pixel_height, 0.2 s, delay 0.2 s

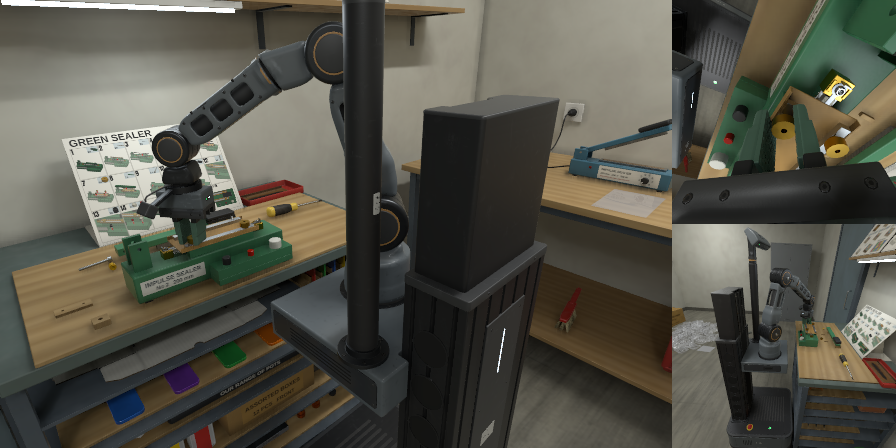R -306 350 776, 0 100 0, -98 0 18, 21. Base. Camera 467, -1 39 92, 100 2 0

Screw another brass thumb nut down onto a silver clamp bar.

R191234118500609499492 B500500500
